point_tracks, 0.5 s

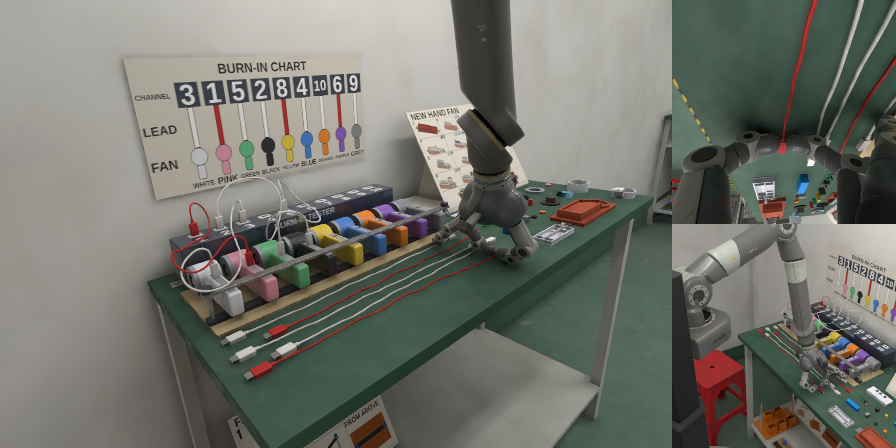R 319 61 777, 27 77 58, -62 -32 72, 5, tips 0 -17 157, 30 118 162, 0 12 160, -30 118 163. Base. Camera 341, -7 -94 -33
0: (492.1, 205.5, 0.708)
1: (500.1, 255.7, 0.768)
2: (488.5, 251.0, 0.786)
3: (0.000, -0.017, 0.157)
4: (0.030, 0.118, 0.162)
5: (0.000, 0.012, 0.160)
6: (-0.030, 0.118, 0.163)
base: (0.000, 0.000, 0.000)

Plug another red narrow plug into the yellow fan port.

0: (492.6, 195.3, 0.701)
1: (499.3, 246.1, 0.764)
2: (490.1, 242.5, 0.778)
3: (0.000, -0.015, 0.157)
4: (0.030, 0.106, 0.171)
5: (0.000, 0.008, 0.159)
6: (-0.030, 0.108, 0.170)
